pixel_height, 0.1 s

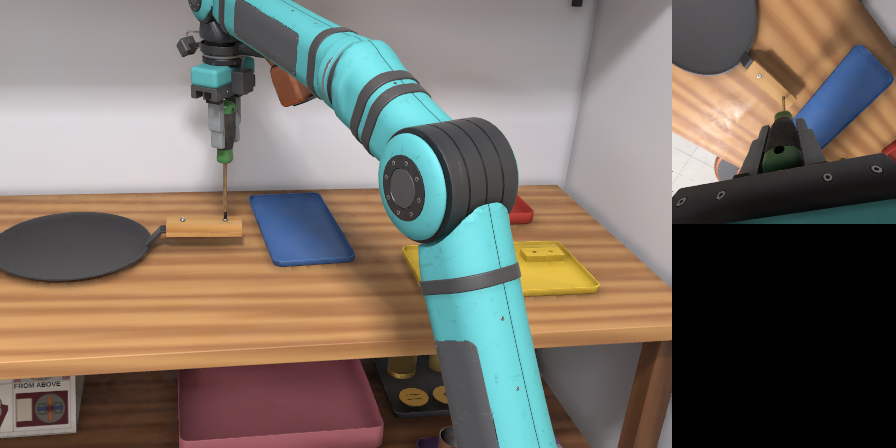R -152 439 1269, 3 100 -2, 45 0 89, 32. Camera 636, 2 42 91, 100 -6 0

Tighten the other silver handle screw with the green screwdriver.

R225131205500532500490
